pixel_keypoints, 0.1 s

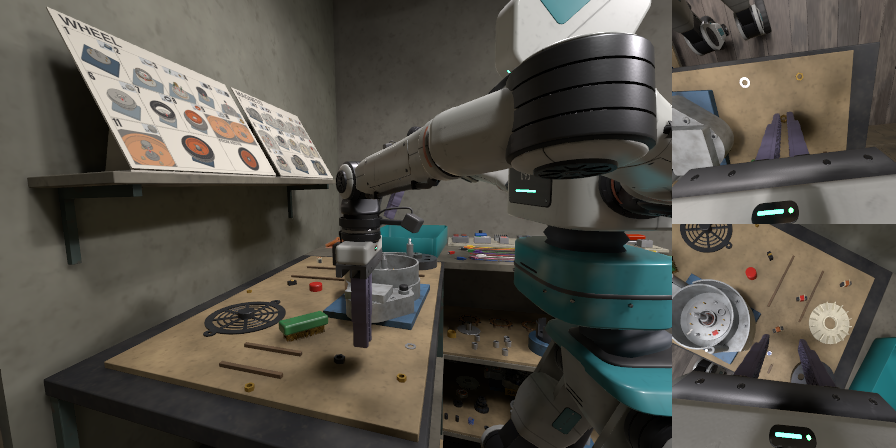R 172 -31 1019, -34 93 12, 4 -12 99, 54. L 45 189 531, 3 99 12, -31 12 -94, 12. Base. Camera 1153, -3 -99 -11

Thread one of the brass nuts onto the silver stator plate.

R565432500 L523524542524627551525621529 B500500500
